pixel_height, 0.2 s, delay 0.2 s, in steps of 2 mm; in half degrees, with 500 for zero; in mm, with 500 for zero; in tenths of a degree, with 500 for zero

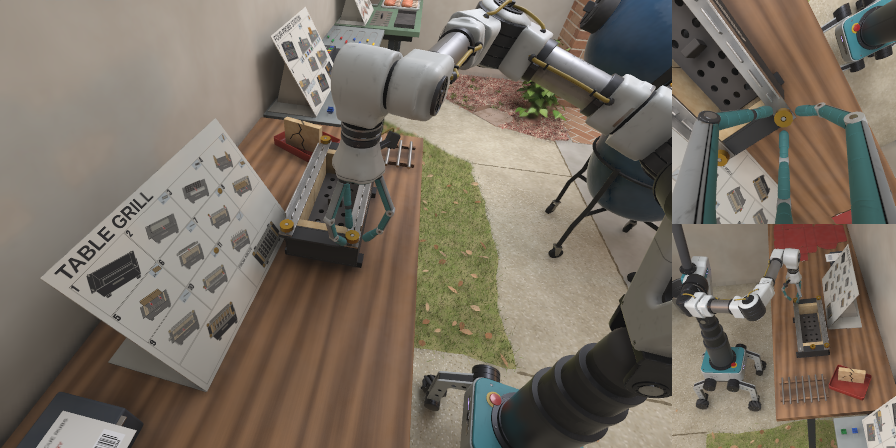R 45 462 446, 1 100 0, 23 0 -97, 37, tips 0 -25 199, 22 12 199, -22 13 200. Base. Camera 1462, 2 70 71, 100 -3 0

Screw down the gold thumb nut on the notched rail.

R352235496500490500499t500501500i500500500m502499500 B500500500
